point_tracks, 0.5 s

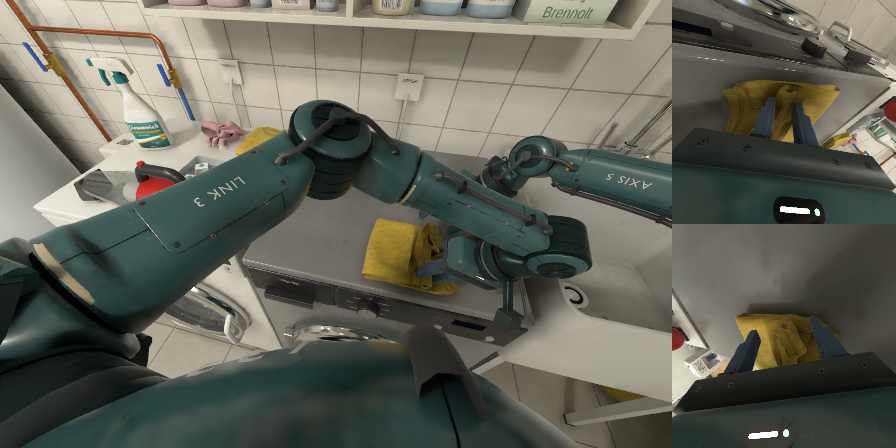R 226 -5 556, -43 48 77, 87 45 21, 70. L 183 97 487, -41 33 85, -88 -38 -27, 24. Base. Head 18 47. Camera 466, 0 -68 -74
0: (486.3, 189.1, 0.464)
1: (421.4, 211.2, 0.546)
2: (453.4, 229.6, 0.565)
10: (487.1, 260.3, 0.385)
11: (420.9, 269.2, 0.481)
12: (438.7, 276.7, 0.493)
base: (0.000, 0.000, 0.000)
head: (0.310, 0.826)

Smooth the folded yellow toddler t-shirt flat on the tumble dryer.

0: (473.1, 185.9, 0.460)
1: (416.3, 213.7, 0.550)
2: (447.2, 227.7, 0.559)
10: (476.7, 251.4, 0.377)
11: (415.2, 264.4, 0.478)
12: (440.0, 273.1, 0.487)
